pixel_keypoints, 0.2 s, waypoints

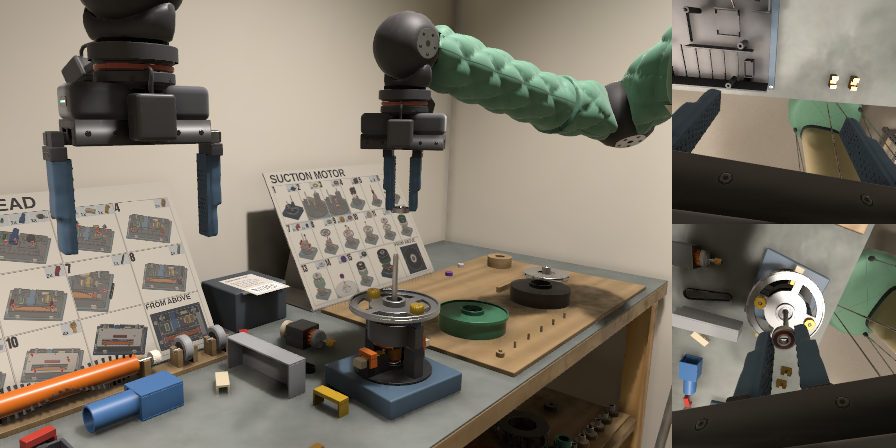R 91 -31 807, -1 98 19, 97 5 -23, 21. L -165 5 498, -1 98 18, 79 -11 61, 110. Base. Camera 1204, 1 -98 -18

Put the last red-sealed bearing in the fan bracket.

R562334476552467473567468478 L300293500 B500500500
